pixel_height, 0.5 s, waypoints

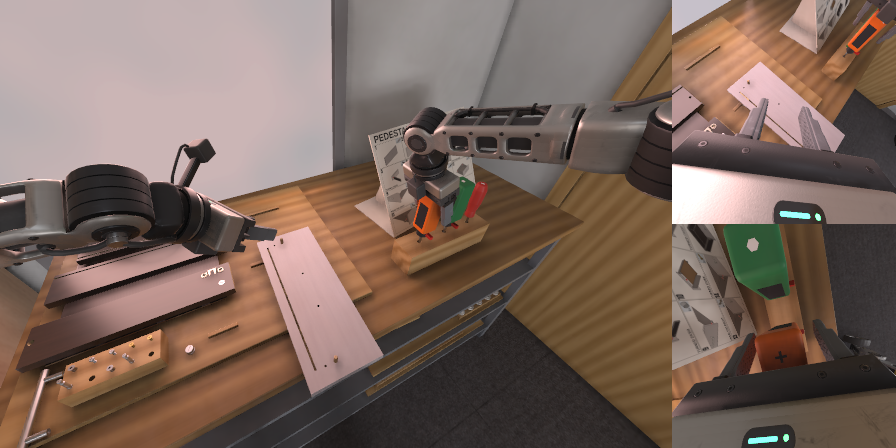R 222 367 469, 32 93 17, 45 0 -89, 77. L -133 294 325, 40 69 60, 83 0 -55, 44. Base. Camera 541, 0 66 75, 100 0 0

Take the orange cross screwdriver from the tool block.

R431209171500501500460 L257227247499500500500 B500500500
